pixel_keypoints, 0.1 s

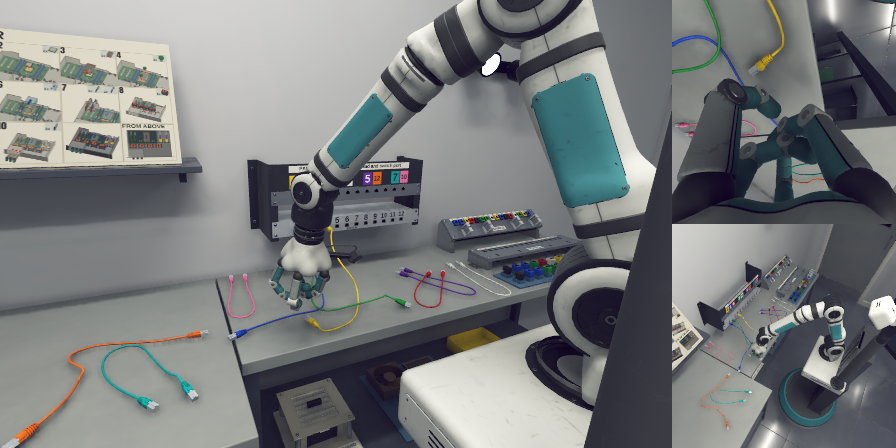R -75 162 744, -15 90 41, -75 17 -64, 22, tips 0 -19 132, -14 5 115, 11 15 132, -11 15 133, 20 7 90. Base. Camera 1308, 2 -96 -27

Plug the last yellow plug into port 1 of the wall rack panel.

R472546506473613507460621514t500500501i495501492m500501500r500500500l500499504 B500500500
